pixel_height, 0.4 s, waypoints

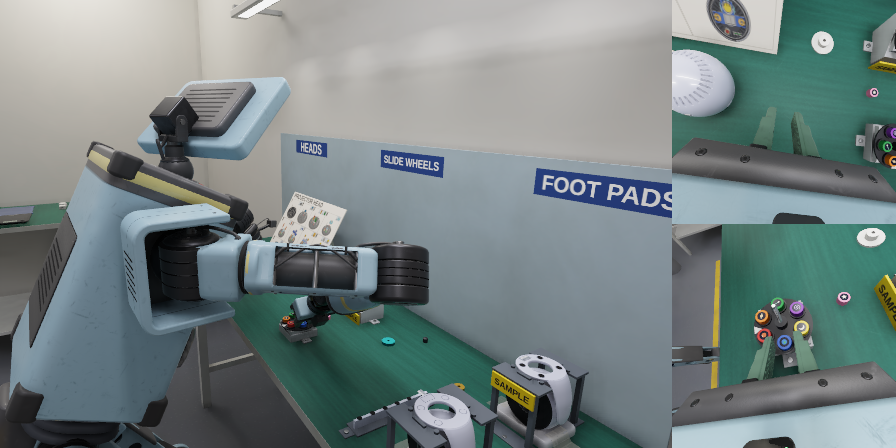R -80 526 1044, -35 71 61, 86 0 50, 27. L -195 484 1296, 45 87 21, 43 0 -90, 23. Base. Camera 578, 0 24 97, 100 -1 0

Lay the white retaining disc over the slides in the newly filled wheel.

R304305092500500500507 L272271095500500500500 B500501500
